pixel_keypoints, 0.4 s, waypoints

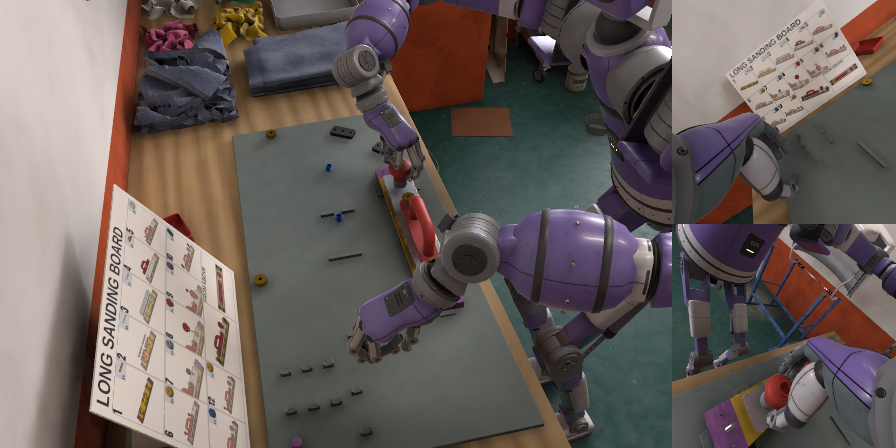R 132 -120 1292, 7 72 69, 67 48 -56, 57, tips 15 11 124, 24 82 126, 6 83 125, -10 40 66. L 73 176 897, 7 72 69, 98 -18 9, 38, tips 15 -20 124, 24 -73 125, 6 -73 125, -10 -40 66. Base. Camera 915, -7 -71 -70

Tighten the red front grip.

R563340500546413486580412515i500500500m500499500r500500500 L549602500570677500530688500t500500500i500500500m500500500r500500500
